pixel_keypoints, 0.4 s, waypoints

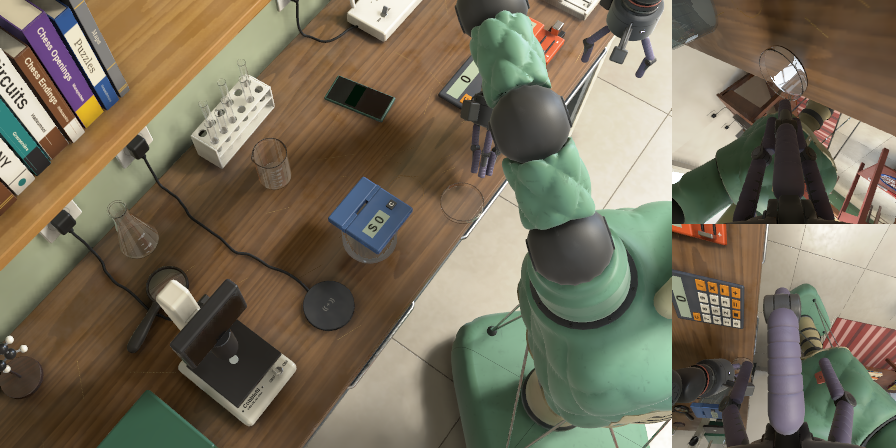R 522 -314 1388, 5 43 90, 99 -14 1, 102. L 290 -109 1471, -12 93 34, 19 -31 93, 20. Camera 1366, -5 -43 -90

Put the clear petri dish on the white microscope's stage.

R796183500744256500808242500 L657379511
